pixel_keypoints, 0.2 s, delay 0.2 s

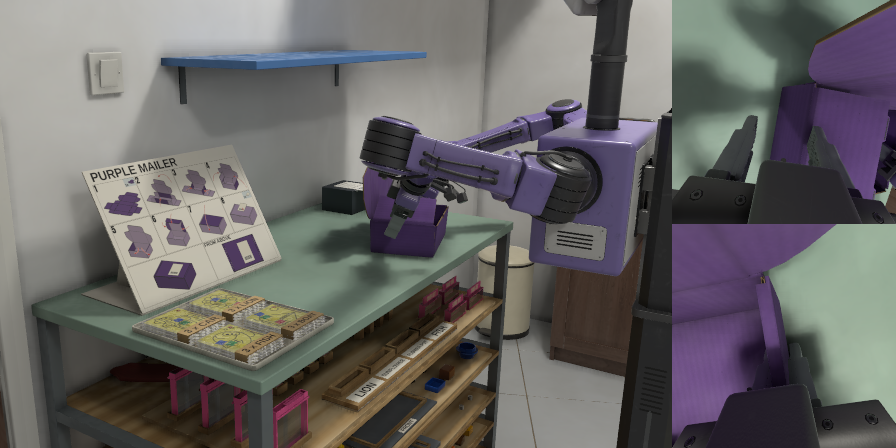R 208 -1 1941, -40 85 35, 27 -25 93, 14. L 138 -2 1685, -29 68 68, 25 -63 73, 57. Base. Camera 536, 0 -96 -27

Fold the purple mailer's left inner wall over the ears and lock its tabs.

R594445499574503502575500498 L581444537564484534558514528 B500500500
